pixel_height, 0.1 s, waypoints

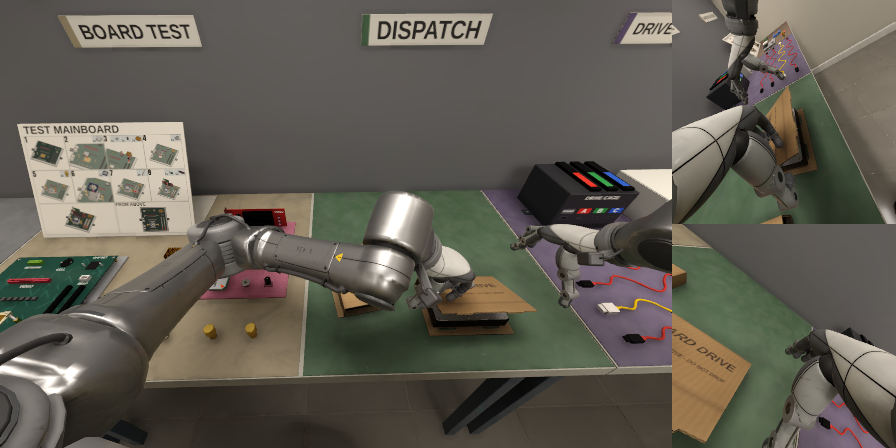R 406 430 343, 0 100 1, -2 -1 100, 104, tips 8 -20 127, 25 121 131, 6 123 130, -12 123 126. L 185 438 277, -2 100 0, -95 -2 -31, 26, tips 15 -20 122, 17 -78 123, 6 -47 80, -11 -43 72. Base. Camera 521, 0 66 75, 100 0 0

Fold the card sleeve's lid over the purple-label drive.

R497277091499500500500t500500500i500504497m500500500r500499500 L425310045502503494499t500500500i500498500m500499500r500501500 B500500500
